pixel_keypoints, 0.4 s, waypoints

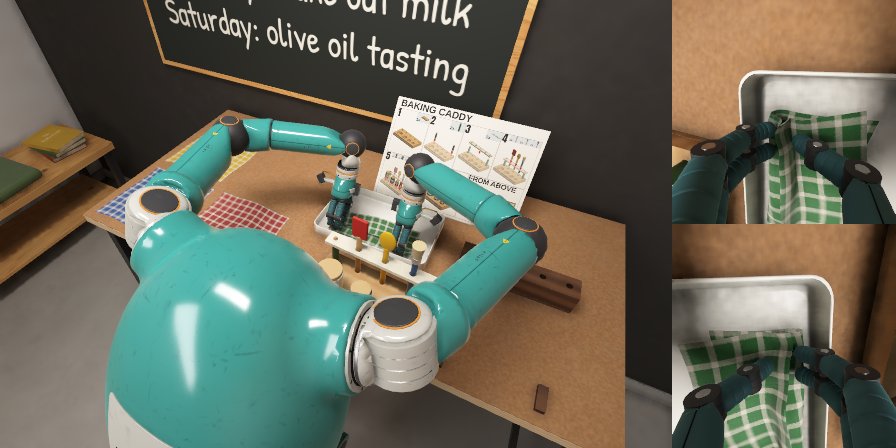R 175 57 1063, -9 80 59, -46 49 -74, 20, tips 0 -19 145, 12 18 147, -12 18 147. L 9 -6 1121, -13 84 53, 46 -43 78, 15, tips 0 17 145, 12 -16 147, -12 -16 146. Base. Camera 828, 0 -70 -71

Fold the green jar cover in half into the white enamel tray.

R572477502566525502561537502t500500500i500500499m500500499 L508441502506492505498502499t500500500i500500500m500500500 B500500500
